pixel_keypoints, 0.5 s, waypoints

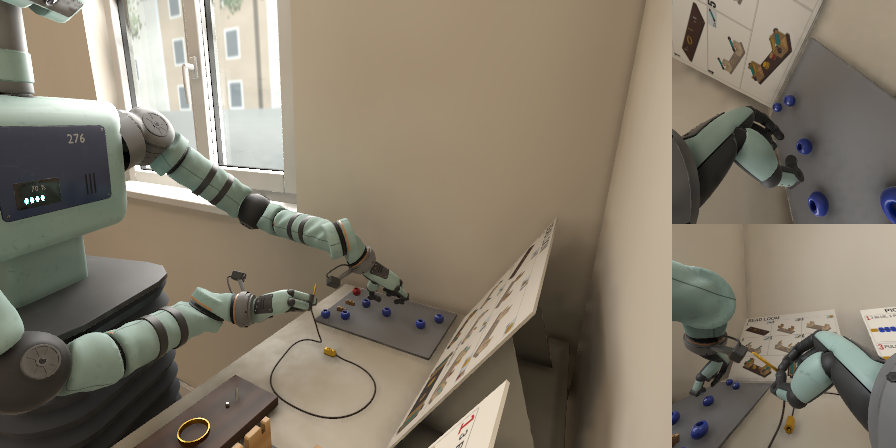R -42 159 720, 82 25 51, 57 -36 -74, 0, tips 14 32 90, 16 43 92, 5 38 52. L 120 181 855, 13 76 63, -95 -7 29, 16, tips 14 -19 90, 14 -60 92, 5 -36 62. Base. Camera 1242, 0 -96 -27

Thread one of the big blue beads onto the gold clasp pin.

R420606500475623503481619497t501505497i501496497m500500501 L548581511544631509556634511t500498501i501502500m500500500 B500500500
